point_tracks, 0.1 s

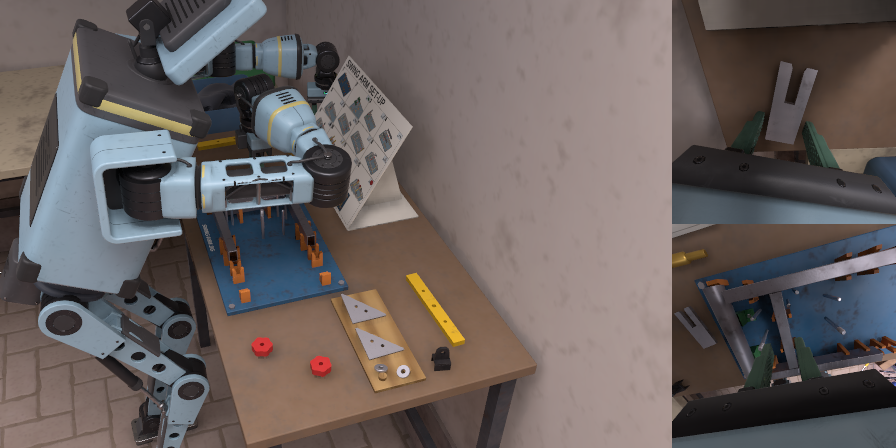R -188 -123 1667, -4 81 59, 33 57 -75, 30. L -31 -313 2139, -2 80 60, -100 2 -6, 54. Base. Camera 1036, 2 -80 -60
0: (254.7, 126.5, 1.596)
1: (253.4, 165.9, 1.686)
2: (258.6, 176.8, 1.648)
10: (325.2, 84.2, 2.068)
11: (312.6, 120.6, 2.137)
12: (336.9, 120.3, 2.142)
base: (0.000, 0.000, 0.000)

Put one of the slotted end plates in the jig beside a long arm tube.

0: (254.8, 126.6, 1.596)
1: (253.5, 166.1, 1.686)
2: (258.8, 176.9, 1.648)
10: (325.3, 84.2, 2.068)
11: (319.2, 120.5, 2.138)
12: (330.3, 120.4, 2.140)
